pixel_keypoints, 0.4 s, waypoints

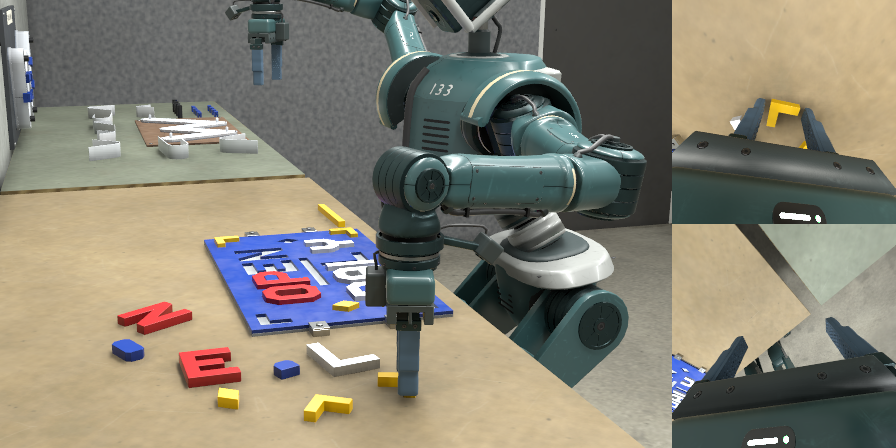R -145 -313 2008, 0 97 25, 25 -24 94, 110. L 76 157 1005, 0 97 25, -4 24 -97, 52. Base. Camera 422, 0 -97 -25

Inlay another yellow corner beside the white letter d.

L572559500571736509569705492
